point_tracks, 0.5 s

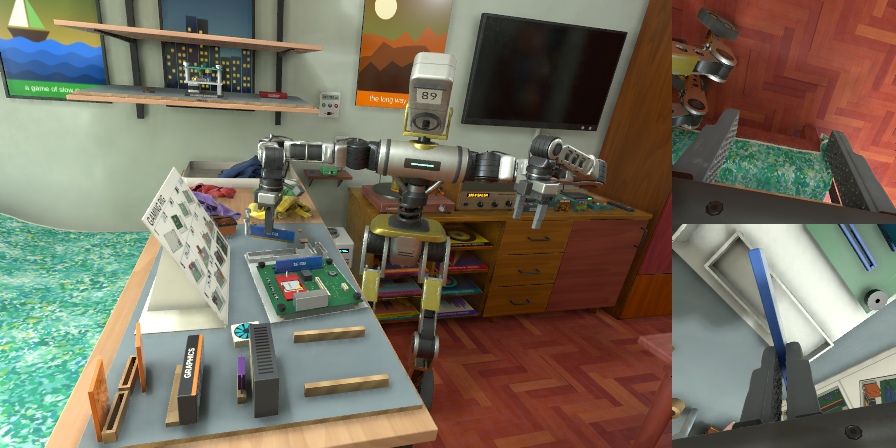R -198 12 1141, -12 93 36, -9 35 -93, 6. L 548 -13 1112, -8 93 36, 24 37 -90, 71. Base. Camera 558, 8 -93 -36
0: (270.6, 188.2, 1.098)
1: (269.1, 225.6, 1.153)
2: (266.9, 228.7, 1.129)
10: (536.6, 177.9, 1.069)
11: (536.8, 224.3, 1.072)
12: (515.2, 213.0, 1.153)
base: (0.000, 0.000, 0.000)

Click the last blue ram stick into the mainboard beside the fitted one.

0: (293.0, 204.5, 1.037)
1: (290.3, 243.6, 1.089)
2: (292.1, 246.6, 1.071)
10: (536.7, 177.9, 1.069)
11: (536.8, 224.3, 1.072)
12: (515.3, 213.0, 1.153)
